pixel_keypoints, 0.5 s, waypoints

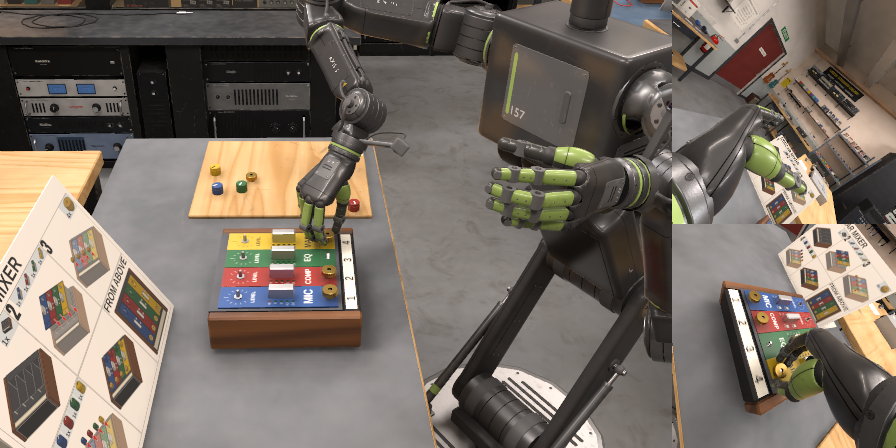R -14 14 1225, 0 84 55, -69 40 -61, 25, tips 15 26 124, 24 66 125, 6 67 125, -10 40 66, -21 39 59. L 189 -70 766, -95 -25 18, 28 -41 87, 96, tips 15 12 123, 21 -106 124, 4 -106 125, -13 -107 122, -28 -104 102. Base. Camera 782, 2 -83 -55

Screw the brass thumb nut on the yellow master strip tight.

R491423500495507494486514506t503528490i498485495m500484495r500500497l500500498 L776444500670381500663433500 B500500500
